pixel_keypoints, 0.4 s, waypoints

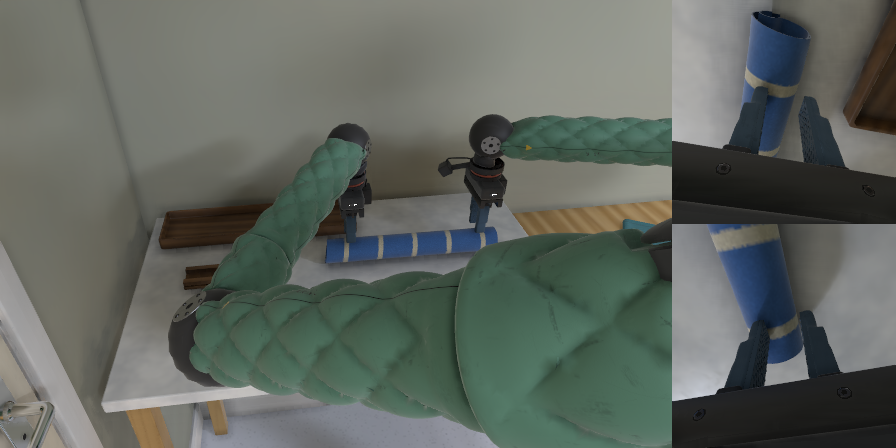R 315 -4 1134, 2 82 57, -10 -57 82, 28. L 30 17 1113, 3 82 57, -11 -57 82, 29. Base. Camera 714, -2 -82 -57

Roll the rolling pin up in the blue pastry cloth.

R639415541635491540629474538 L509422536508484532511499538 B500500500
